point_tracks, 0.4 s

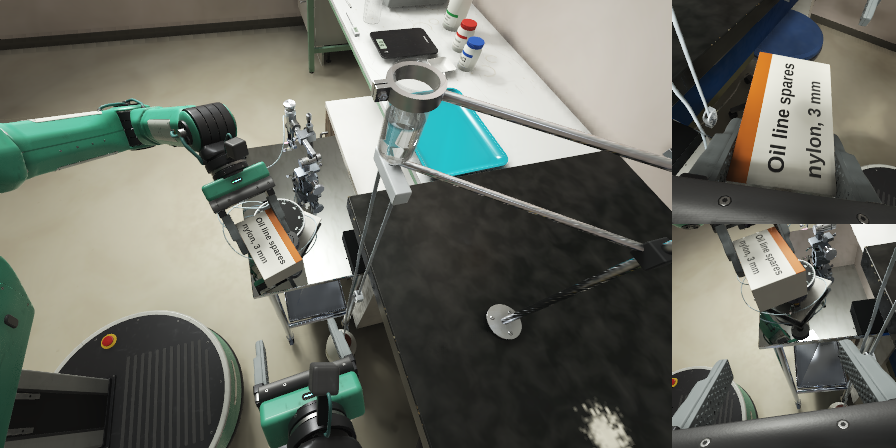R -54 165 437, -28 -39 88, 95 -24 20, 94. L -128 24 548, 42 90 14, -85 44 -29, 69. Camera 1381, 5 -50 -86
0: (315.8, 419.4, 0.331)
1: (256.9, 351.7, 0.426)
2: (335.1, 326.8, 0.448)
10: (231.9, 174.5, 0.531)
11: (239.8, 247.9, 0.535)
12: (285.6, 225.2, 0.561)

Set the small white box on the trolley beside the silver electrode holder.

0: (313.0, 486.4, 0.282)
1: (258.2, 382.4, 0.382)
2: (347.8, 366.7, 0.397)
10: (200.0, 146.6, 0.555)
11: (227.1, 212.3, 0.563)
12: (262.2, 184.4, 0.598)
